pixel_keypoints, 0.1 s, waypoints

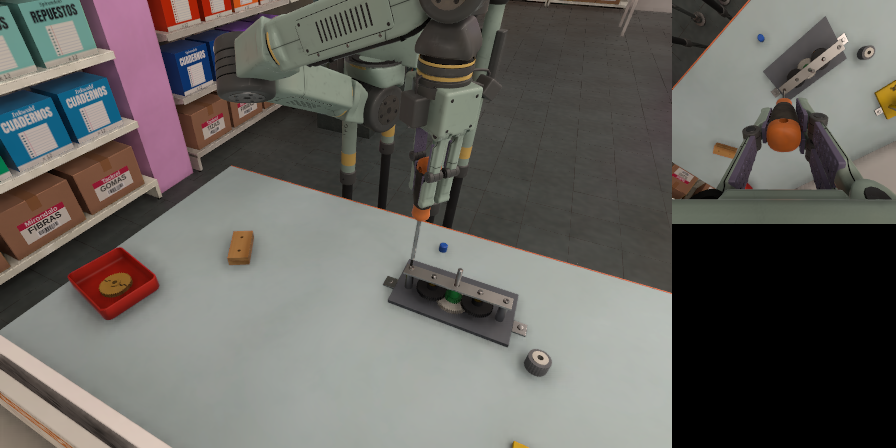R 126 -55 552, 1 78 63, 41 57 -71, 30. Base. Camera 520, 0 -78 -63

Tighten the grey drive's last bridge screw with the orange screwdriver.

R602316501580437475595442528 B500500500
